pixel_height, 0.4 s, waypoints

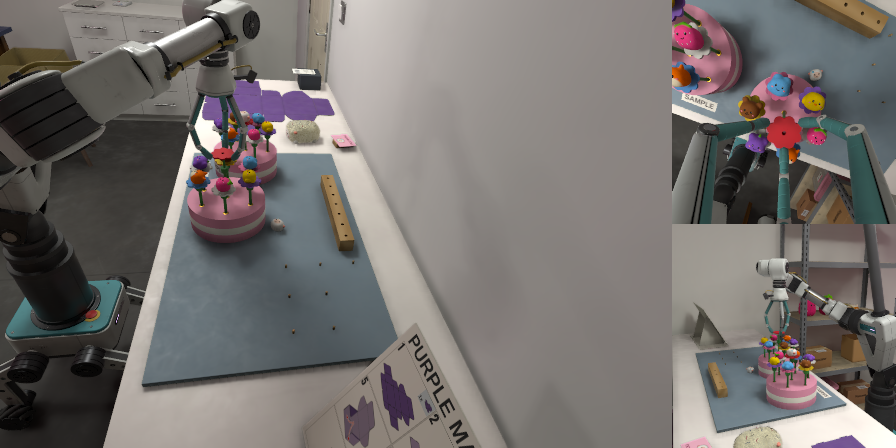R -225 437 794, 0 100 0, 6 0 -100, 50, tips 0 -31 199, 27 16 199, -27 16 200. Base. Camera 652, 7 62 78, 99 -11 0

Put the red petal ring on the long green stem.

R222152212500501500497t500501501i498500500m503499500 B500500500
